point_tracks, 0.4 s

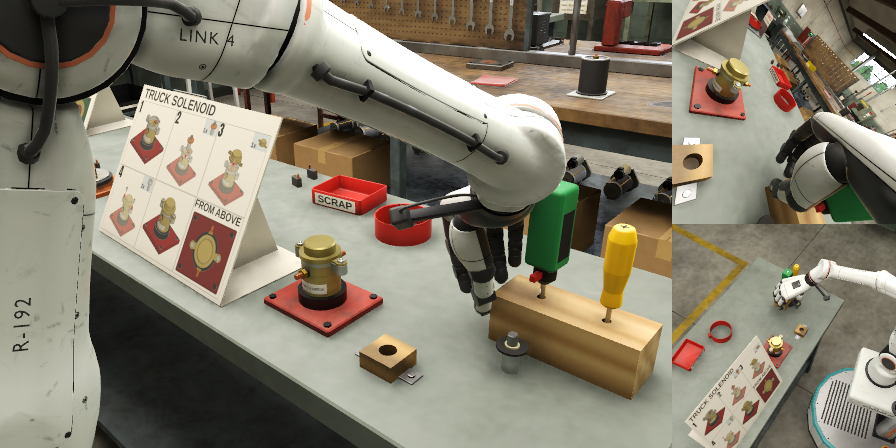R 186 87 811, 20 84 50, -7 -50 87, 17, tips 21 42 176, 30 91 178, 7 71 169, -18 89 172, -39 94 155. Base. Camera 499, -4 -91 -42
0: (467.3, 211.4, 0.752)
1: (479.7, 297.2, 0.795)
2: (472.1, 280.5, 0.828)
3: (0.021, 0.042, 0.176)
4: (0.030, 0.091, 0.178)
5: (0.007, 0.071, 0.169)
6: (-0.018, 0.089, 0.172)
7: (-0.039, 0.094, 0.155)
base: (0.000, 0.000, 0.000)

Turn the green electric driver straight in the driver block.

0: (490.7, 197.4, 0.773)
1: (505.9, 283.2, 0.813)
2: (494.6, 261.9, 0.856)
3: (0.022, 0.044, 0.176)
4: (0.030, 0.090, 0.178)
5: (0.005, 0.091, 0.178)
6: (-0.018, 0.091, 0.173)
7: (-0.039, 0.095, 0.155)
base: (0.001, 0.000, -0.002)
